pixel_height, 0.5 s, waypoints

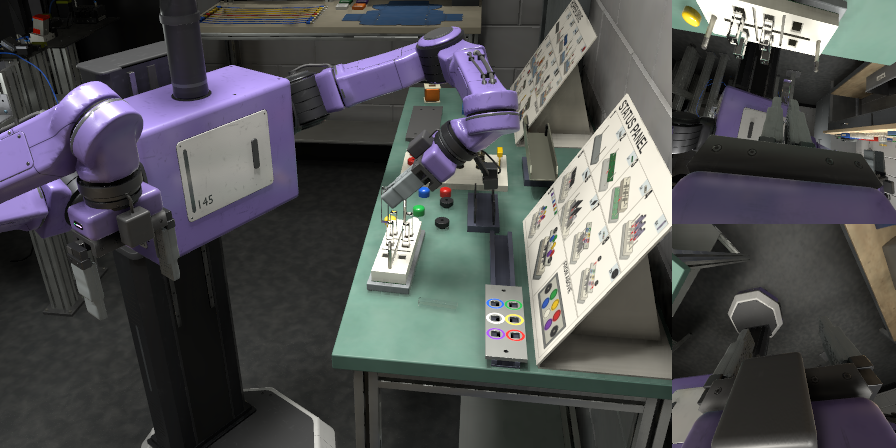R -266 470 700, 0 100 0, -67 0 -74, 94. L 71 518 1010, -69 71 17, -24 0 -97, 10. Camera 672, -2 49 87, 100 4 0

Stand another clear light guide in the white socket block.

R133286202 L392225095500500500490
